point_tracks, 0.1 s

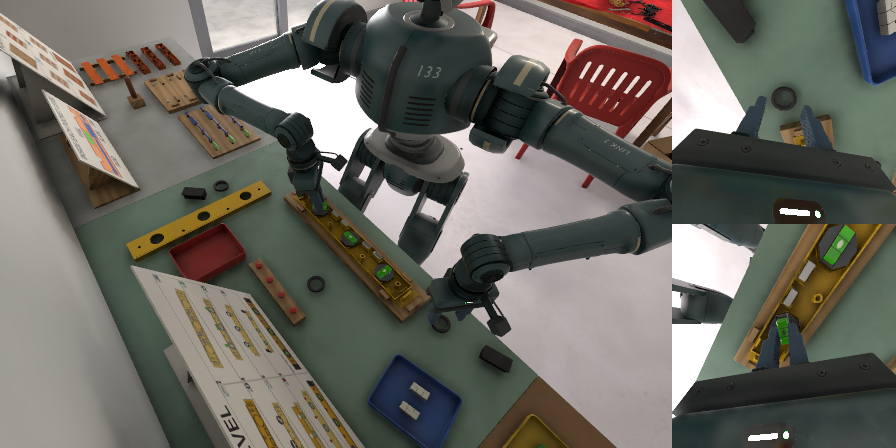R -42 -55 886, 21 64 74, -10 77 -64, 13. L 222 184 718, -5 63 78, -99 9 -13, 49. Base. Camera 707, 5 -63 -77
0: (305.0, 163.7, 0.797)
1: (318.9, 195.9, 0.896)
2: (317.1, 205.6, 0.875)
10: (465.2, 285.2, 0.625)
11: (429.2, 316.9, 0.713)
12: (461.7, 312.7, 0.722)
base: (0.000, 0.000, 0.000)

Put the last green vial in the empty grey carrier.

0: (305.2, 166.0, 0.803)
1: (318.7, 198.6, 0.900)
2: (317.2, 206.7, 0.882)
